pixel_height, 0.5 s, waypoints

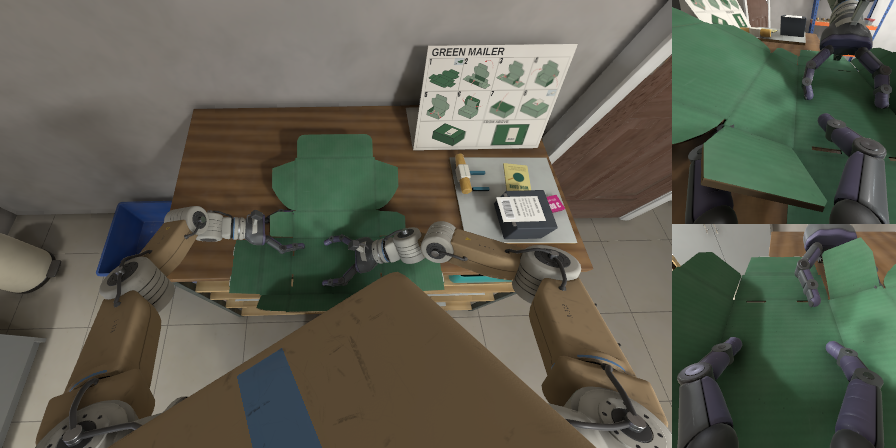R -18 794 255, -84 54 0, 2 3 100, 100, tips 0 -58 146, 0 58 147. L -104 789 346, 94 33 10, 14 -10 -98, 81, tips 0 48 146, 0 -49 147. Base. Camera 810, 0 91 42, 100 0 0

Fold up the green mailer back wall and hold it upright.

R327263005494499498498t500500500i500499501 L299236033531489516489t500500500i500503500 B500500500
